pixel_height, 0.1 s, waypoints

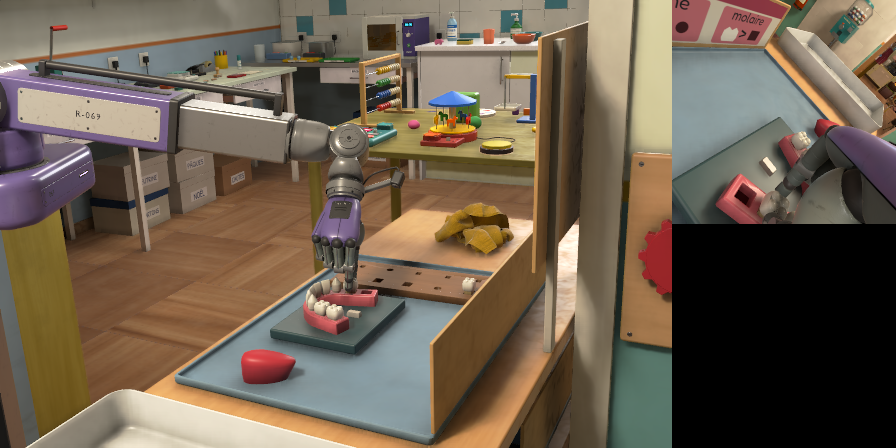R 0 474 1208, 0 100 0, -22 0 -98, 0, tips 15 33 121, 16 63 122, 7 32 70, -8 29 64, -17 31 56. Base. Camera 539, -1 30 95, 100 5 0

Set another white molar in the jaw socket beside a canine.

R349280064500499501500t501510496i502489497m500500500r500500499l501500501 B500500500
